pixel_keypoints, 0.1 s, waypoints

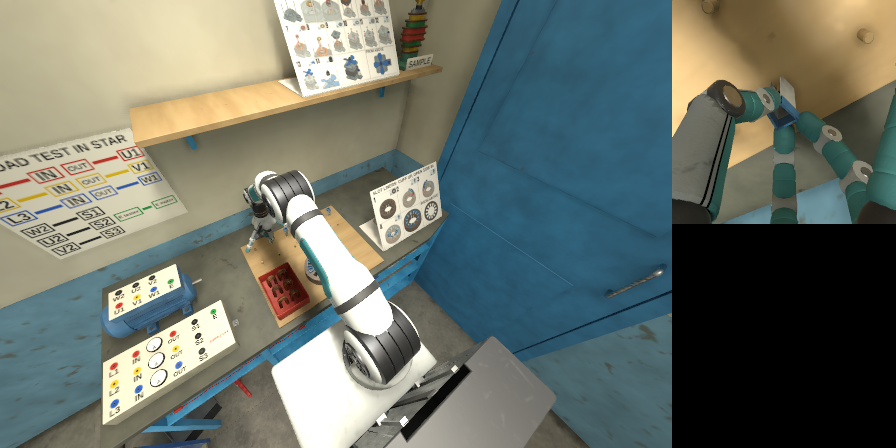R -312 55 1048, -1 66 75, -56 -62 55, 19, tips 0 -18 148, 113 -37 129, 10 14 148, -9 13 148, -112 -36 129. Base. Camera 885, 0 -66 -75

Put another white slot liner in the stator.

R427490501434518505432514496t500510494i496501503m495493495r505492494l504501503 B500500500
